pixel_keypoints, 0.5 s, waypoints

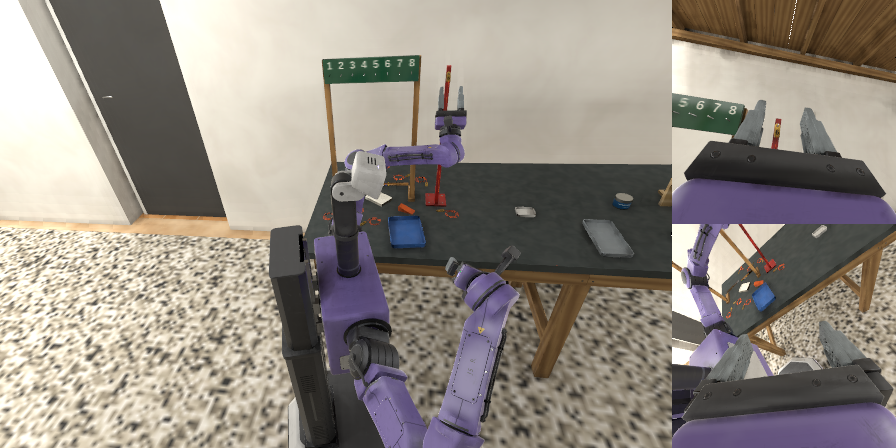R 320 117 890, 18 -9 98, 89 44 -12, 94. L 380 -438 1245, 5 -100 8, 98 3 -17, 50. Base. Camera 981, -8 -80 -59

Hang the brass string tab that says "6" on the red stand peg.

done
